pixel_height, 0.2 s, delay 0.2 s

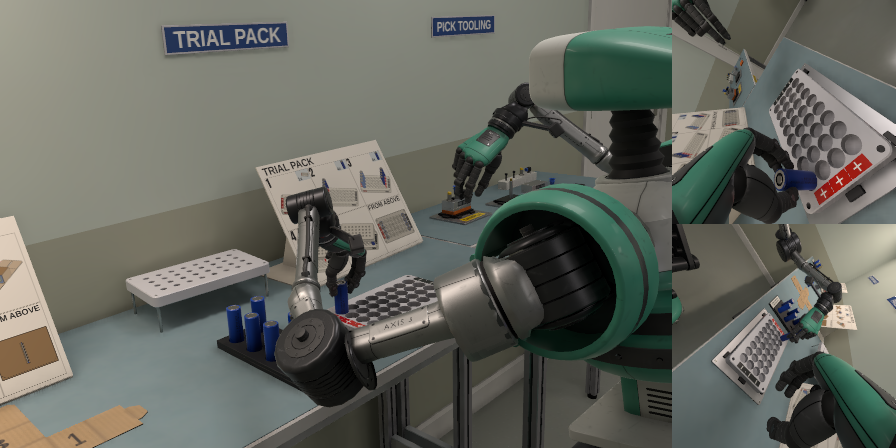R 267 324 1320, -24 94 25, -72 0 -69, 33, tips 15 23 124, 24 71 125, 6 71 125, -10 40 67, -21 39 60. L -18 451 1145, -23 95 22, -72 -1 -69, 19, tips 15 -30 124, 24 -65 125, 7 -64 125, -10 -43 56, -22 -42 51. Base. Camera 529, -2 27 96, 100 6 0

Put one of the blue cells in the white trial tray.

R471192205500500500499t500499500i500500500m500500500r500500500l500500500 L339288076500499500486t502486495i499507498m499507497r500501500l501500500 B500500500
